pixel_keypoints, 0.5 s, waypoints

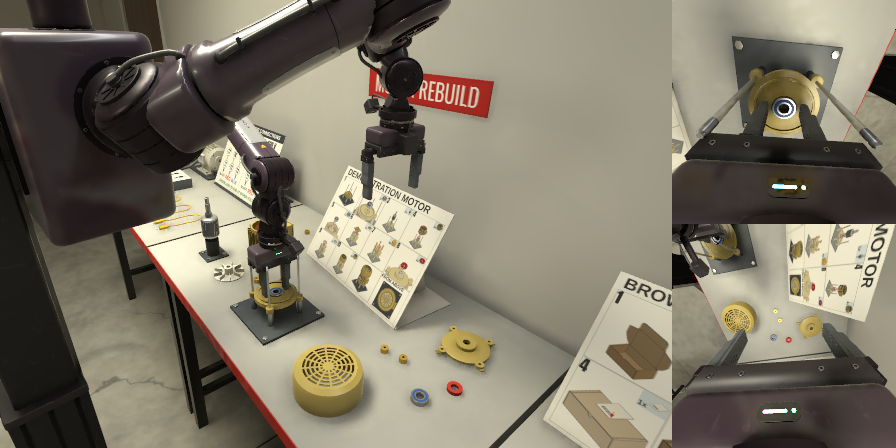R 110 -74 806, -2 90 44, 83 -23 51, 110. L -145 153 971, -2 90 43, -79 25 -56, 44. Base. Camera 635, 2 -90 -43

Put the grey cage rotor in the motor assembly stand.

R559353500 L422425441412506443437495445 B500500500
